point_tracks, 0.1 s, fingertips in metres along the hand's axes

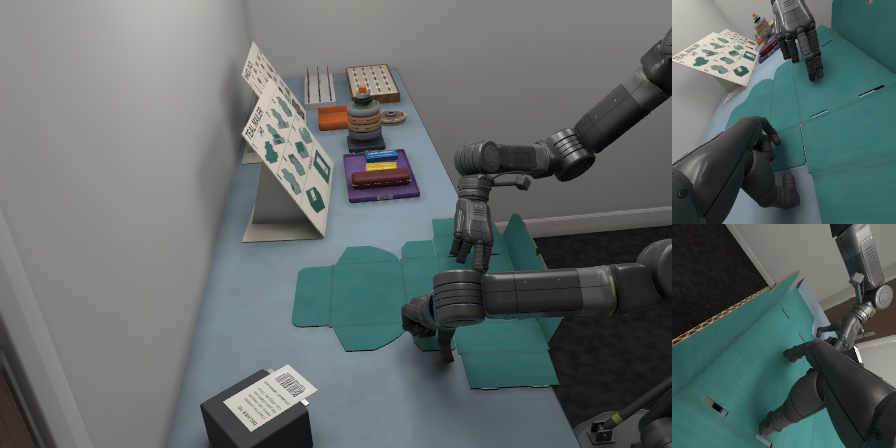R 263 90 1248, -20 87 45, 5 47 -88, 96, tips 16 -10 124, 24 106 124, 6 106 125, -10 40 67, -22 39 60. L 172 207 1073, 6 83 56, 25 53 -81, 29, tips 16 -17 107, 16 -77 107, 6 -44 74, -10 -40 66, -21 -39 60. Base. Camera 1617, -8 -87 -48
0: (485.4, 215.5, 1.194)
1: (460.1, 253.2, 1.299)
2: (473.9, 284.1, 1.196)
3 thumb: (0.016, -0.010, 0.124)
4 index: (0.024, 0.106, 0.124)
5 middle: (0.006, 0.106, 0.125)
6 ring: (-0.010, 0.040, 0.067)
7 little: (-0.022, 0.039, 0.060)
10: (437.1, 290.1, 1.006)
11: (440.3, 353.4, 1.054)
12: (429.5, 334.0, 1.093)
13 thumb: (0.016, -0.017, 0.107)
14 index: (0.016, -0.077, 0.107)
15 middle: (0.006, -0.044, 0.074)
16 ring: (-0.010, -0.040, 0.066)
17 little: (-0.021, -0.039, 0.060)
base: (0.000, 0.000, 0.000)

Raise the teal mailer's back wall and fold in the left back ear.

0: (486.8, 218.0, 1.200)
1: (461.0, 255.5, 1.305)
2: (477.2, 286.5, 1.203)
3 thumb: (0.020, -0.008, 0.125)
4 index: (0.028, 0.108, 0.123)
5 middle: (0.006, 0.107, 0.125)
6 ring: (-0.010, 0.040, 0.066)
7 little: (-0.021, 0.039, 0.060)
10: (437.3, 290.2, 1.006)
11: (440.4, 353.5, 1.054)
12: (429.7, 334.2, 1.093)
13 thumb: (0.016, -0.016, 0.106)
16 ring: (-0.010, -0.041, 0.066)
